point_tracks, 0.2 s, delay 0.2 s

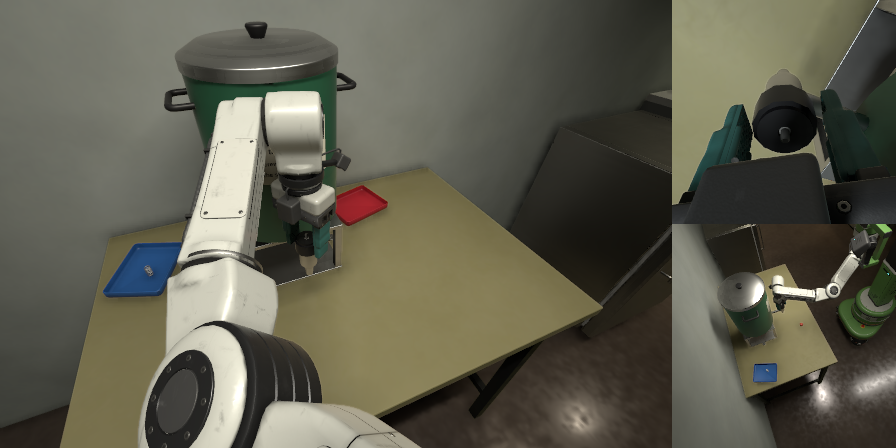R -53 33 560, 0 76 65, -83 -36 43, 54. Base. Head -20 40. Camera 607, 0 -76 -64
0: (301.2, 185.3, 0.483)
1: (322.3, 249.0, 0.544)
2: (290.1, 233.2, 0.576)
base: (0.000, 0.000, 0.000)
head: (-0.350, 0.700)

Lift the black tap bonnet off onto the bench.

0: (301.2, 185.1, 0.483)
1: (309.6, 255.0, 0.533)
2: (302.4, 227.7, 0.588)
